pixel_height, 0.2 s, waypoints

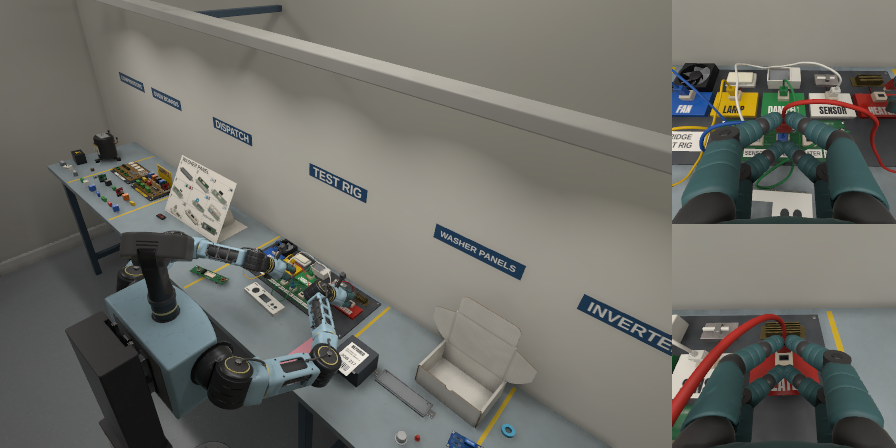R 107 1144 1173, 56 62 56, 72 -2 -69, 0, tips 19 -7 131, 19 9 132, -19 5 130, -19 -5 130. L -125 1091 1247, 50 67 55, 74 0 -67, 1, tips 19 8 130, 19 -9 129, -19 -5 131, -19 5 131. Base. Camera 1219, 3 57 82, 100 -5 0

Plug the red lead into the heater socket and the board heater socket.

R348296075500500500500t500526483i500461471m500466474r500534474 L289270129500500500499t500491496i500513494m500517491r500482491 B500500500
